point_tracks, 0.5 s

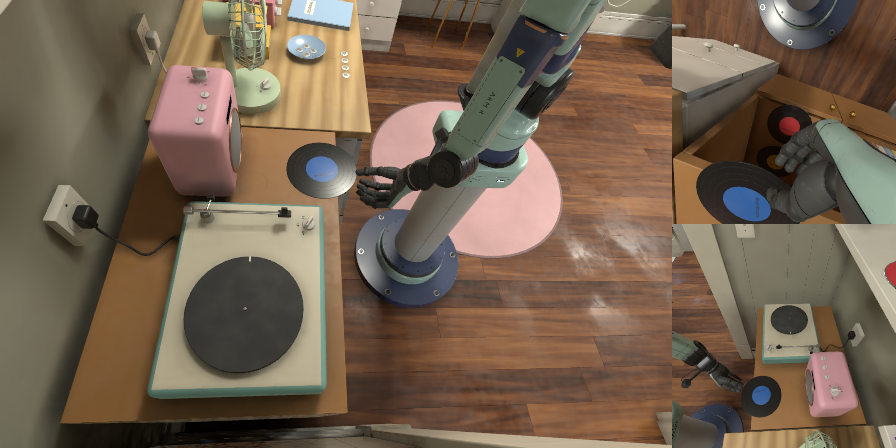R 65 -111 836, -92 -20 34, 20 51 84, 25, tips 15 27 125, 21 67 125, 4 67 125, -12 68 122, -28 70 109. Camera 671, 11 -49 -86
0: (410.6, 185.6, 0.795)
1: (360.5, 171.6, 0.817)
2: (363.0, 183.1, 0.855)
3: (0.015, 0.027, 0.125)
4: (0.021, 0.067, 0.125)
5: (0.004, 0.067, 0.125)
6: (-0.012, 0.068, 0.122)
7: (-0.028, 0.070, 0.109)

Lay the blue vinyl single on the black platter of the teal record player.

0: (394.6, 188.9, 0.823)
1: (347.6, 170.8, 0.829)
2: (347.5, 179.1, 0.861)
3: (0.016, 0.035, 0.123)
4: (0.021, 0.061, 0.124)
5: (0.004, 0.063, 0.125)
6: (-0.012, 0.063, 0.122)
7: (-0.028, 0.065, 0.109)
